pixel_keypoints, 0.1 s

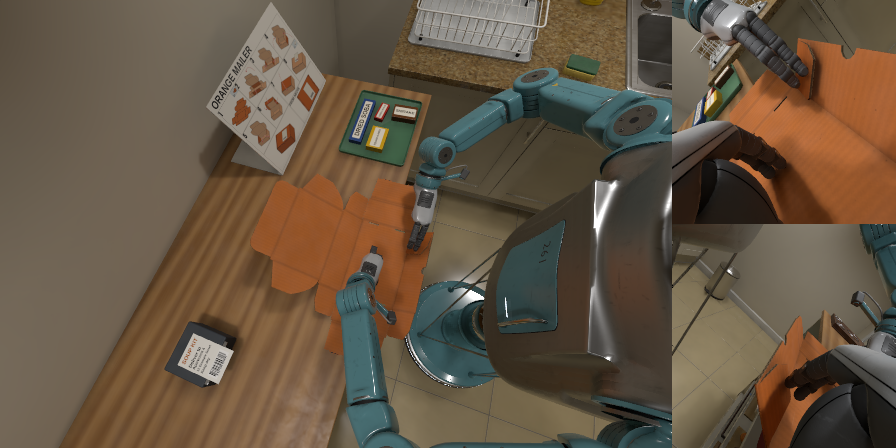R 231 15 876, 1 53 85, -32 80 -50, 96, tips 16 -11 123, 21 107 124, 4 104 125. L 91 139 853, 0 34 94, -34 88 -32, 92, tips 15 7 125, 21 -100 125, 4 -101 125. Base. Camera 1762, -7 -38 -92

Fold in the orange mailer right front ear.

R585451497579466497571515497t500499500i501500500m501500500 L537561508527602508538550506t504496501i500500500m500498500 B500500500
